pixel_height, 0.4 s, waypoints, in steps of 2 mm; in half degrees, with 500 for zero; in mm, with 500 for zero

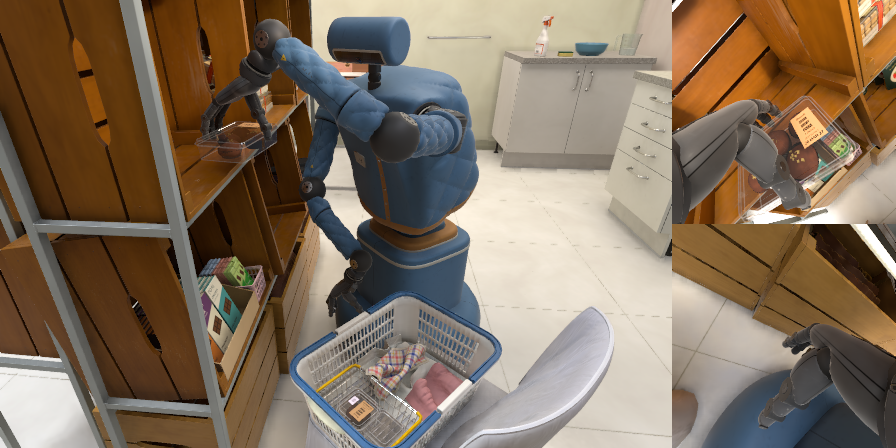R 25 921 1126, 28 96 -6, -88 28 39, 96, tips 17 -13 122, 29 106 123, 6 107 125, -18 107 121. L -213 242 908, 1 100 -1, 95 -2 -32, 96, tips 17 18 119, 30 -117 116, 6 -114 121, -19 -116 116. Camera 1190, -1 46 89, 100 1 0

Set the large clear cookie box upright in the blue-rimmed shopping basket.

R346311134 L281137475500500500500t500487504i501505502m500507502r499502501
